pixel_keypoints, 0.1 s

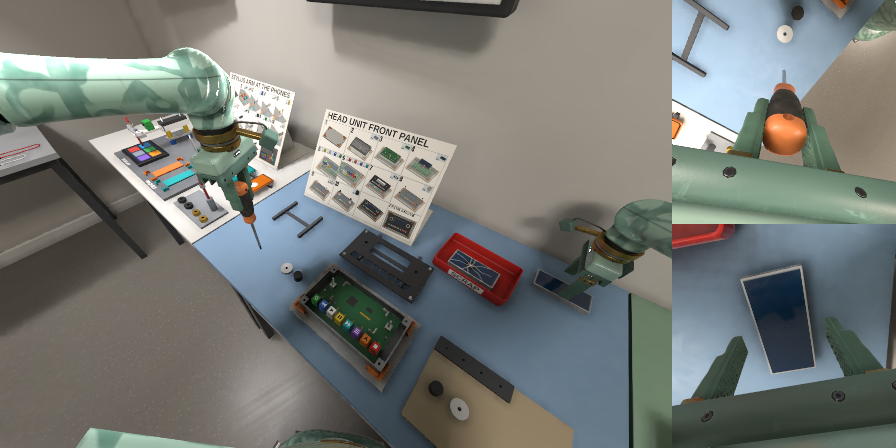R 575 142 592, 0 69 72, 65 -55 52, 77. L -192 -52 494, 1 69 72, -30 69 -66, 31. Base. Camera 573, 0 -69 -72

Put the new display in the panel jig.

R766545515725609514732569512 L386380500403466521409457480 B500500500
